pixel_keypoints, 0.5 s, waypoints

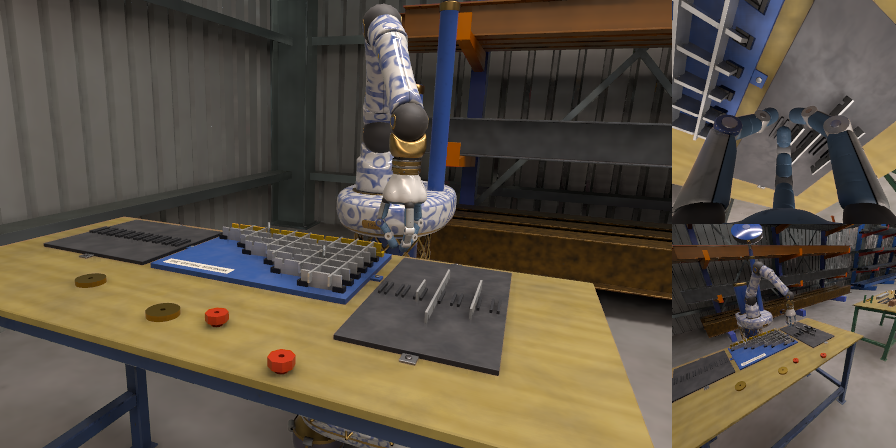R 139 40 982, -3 97 24, 92 12 -36, 16, tips 0 -16 147, 14 8 146, -14 8 146. Base. Camera 1207, 3 -97 -23

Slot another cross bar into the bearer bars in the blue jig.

R608468409591556412613560408i500500500m500500500 B500500500
